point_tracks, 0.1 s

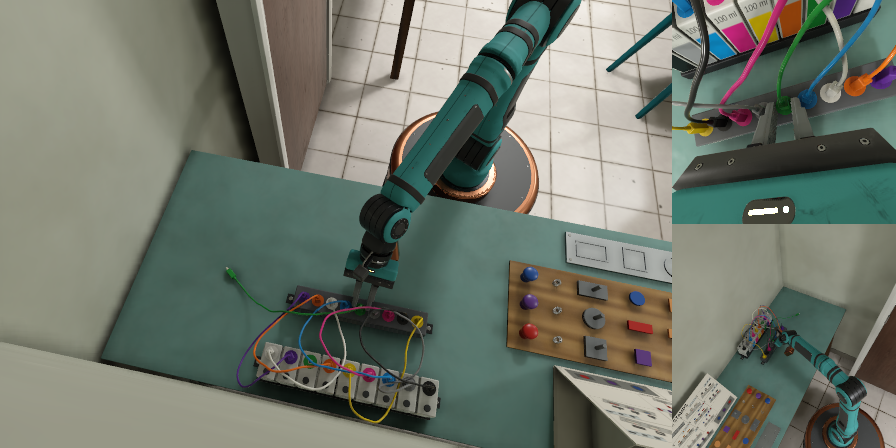R 60 182 944, -18 86 47, -96 -26 10, 21. Camera 1002, 2 -42 -91
0: (372.7, 258.8, 0.888)
1: (369.5, 303.9, 0.942)
2: (352.5, 299.1, 0.946)

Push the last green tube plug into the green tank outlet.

0: (373.6, 255.7, 0.887)
1: (370.3, 301.0, 0.942)
2: (353.3, 296.1, 0.946)
